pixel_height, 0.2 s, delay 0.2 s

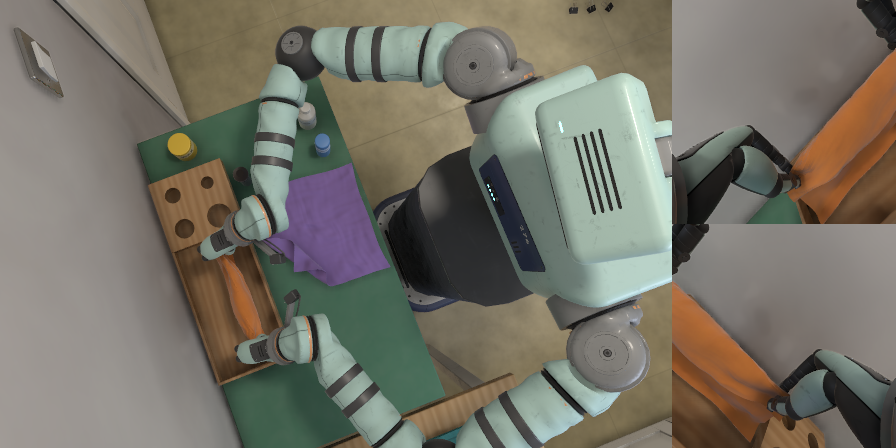R -239 1051 56, -17 98 -7, -92 -18 -35, 0, tips 13 30 105, 14 43 105, 6 38 53. L -168 1051 -128, -17 98 -6, 92 18 34, 0, tips 12 -30 105, 14 -42 105, 6 -38 53. Base. Camera 1165, 0 99 11, 100 0 0

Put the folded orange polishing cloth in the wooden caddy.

R228248103508500481500t501517493i503484493m500500500 L262341103507500481501t502483494i503514494m500500500 B500500500
